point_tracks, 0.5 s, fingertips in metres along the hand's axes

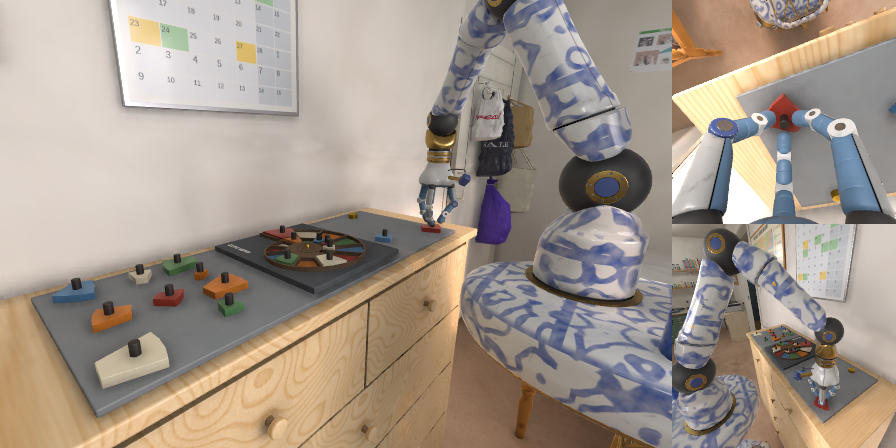R 260 -16 911, -2 96 27, -100 -2 1, 23, tips 0 -20 146, 17 10 146, -17 10 147. Base. Camera 266, 2 -96 -27
0: (436.3, 172.4, 0.879)
1: (440.0, 217.4, 0.911)
2: (423.9, 217.1, 0.911)
3 thumb: (0.000, -0.020, 0.146)
4 index: (0.017, 0.010, 0.146)
5 middle: (-0.017, 0.010, 0.147)
base: (0.000, 0.000, 0.000)

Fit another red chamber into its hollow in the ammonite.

0: (436.1, 174.7, 0.881)
1: (435.4, 219.5, 0.913)
2: (428.0, 219.3, 0.913)
3 thumb: (0.000, -0.011, 0.146)
4 index: (0.010, 0.006, 0.146)
5 middle: (-0.008, 0.005, 0.147)
